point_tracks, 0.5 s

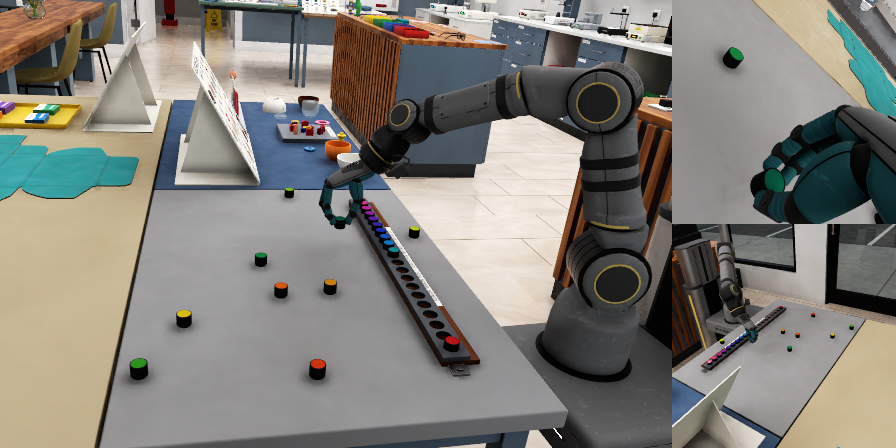R 7 -11 1094, -8 91 40, -99 -11 5, 14, tips 13 25 104, 21 51 106, 5 51 106. Base. Camera 1280, 7 -92 -40
0: (344.5, 154.5, 1.046)
1: (348.1, 218.0, 1.094)
2: (329.9, 216.1, 1.095)
3: (0.013, 0.025, 0.104)
4: (0.021, 0.051, 0.106)
5: (0.005, 0.051, 0.106)
base: (0.000, 0.000, 0.000)

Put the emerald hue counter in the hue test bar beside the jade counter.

0: (394.7, 170.2, 0.988)
1: (393.0, 236.1, 1.036)
2: (381.6, 235.2, 1.036)
3: (0.014, 0.036, 0.101)
4: (0.019, 0.045, 0.104)
5: (0.005, 0.045, 0.103)
